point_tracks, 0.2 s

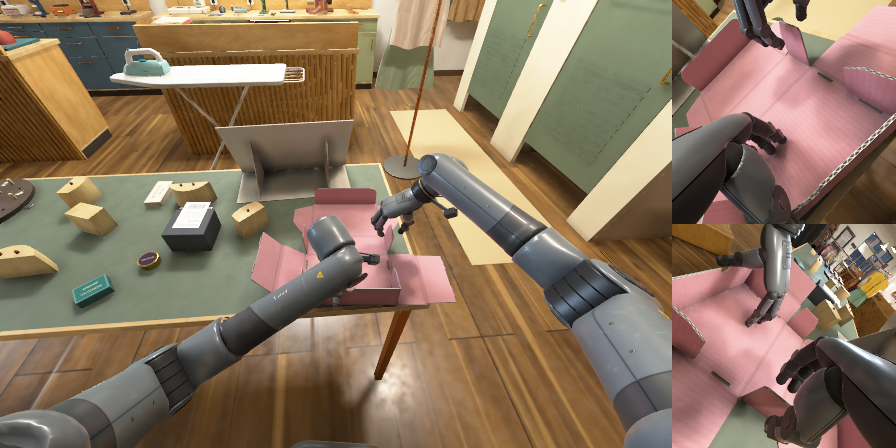R 158 18 755, 1 63 77, -100 1 1, 39, tips 16 19 123, 26 75 125, 6 75 124, -13 40 66. L 10 153 680, -4 89 46, -13 45 -89, 96, tips 16 23 118, 29 -103 124, 6 -99 124, -17 -98 121. Base. Head 3 46. Camera 626, 0 -70 -71
0: (397.8, 199.8, 0.662)
1: (400.8, 229.2, 0.755)
2: (380.1, 229.4, 0.755)
3: (0.016, 0.019, 0.123)
4: (0.026, 0.075, 0.125)
5: (0.006, 0.075, 0.124)
6: (-0.013, 0.040, 0.066)
10: (341.3, 242.7, 0.625)
11: (336.3, 298.5, 0.629)
12: (341.4, 269.1, 0.731)
13: (0.016, 0.023, 0.118)
14: (0.029, -0.103, 0.124)
15: (0.006, -0.099, 0.124)
16: (-0.017, -0.098, 0.121)
base: (0.000, 0.000, 0.000)
head: (0.050, 0.798)

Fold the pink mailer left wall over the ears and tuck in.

0: (396.2, 205.6, 0.681)
1: (399.4, 233.7, 0.773)
2: (379.2, 233.8, 0.774)
10: (340.3, 246.2, 0.641)
11: (335.3, 300.6, 0.642)
12: (339.9, 272.9, 0.744)
13: (0.017, 0.007, 0.124)
14: (0.029, -0.102, 0.124)
15: (0.006, -0.098, 0.125)
16: (-0.017, -0.097, 0.121)
